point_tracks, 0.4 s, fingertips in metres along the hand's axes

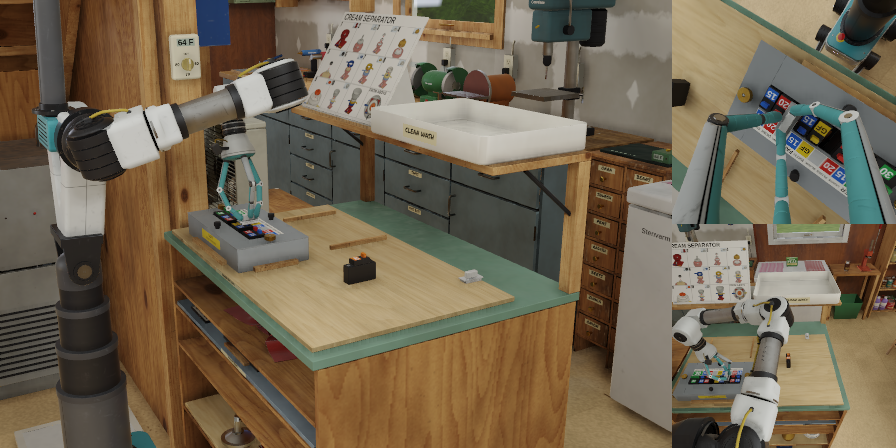R -218 -22 1997, 17 99 3, -46 5 89, 20, tips 0 -10 196, 19 6 198, -19 5 198. Base. Camera 1558, -1 -95 -30
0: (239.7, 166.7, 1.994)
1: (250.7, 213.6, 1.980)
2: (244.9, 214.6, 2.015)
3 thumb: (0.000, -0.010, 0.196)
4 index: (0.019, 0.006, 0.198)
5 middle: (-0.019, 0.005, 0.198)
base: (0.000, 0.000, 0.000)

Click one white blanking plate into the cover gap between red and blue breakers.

0: (236.9, 173.6, 1.996)
1: (249.4, 220.1, 1.992)
2: (245.7, 220.7, 2.015)
4 index: (0.006, 0.004, 0.195)
5 middle: (-0.007, 0.003, 0.195)
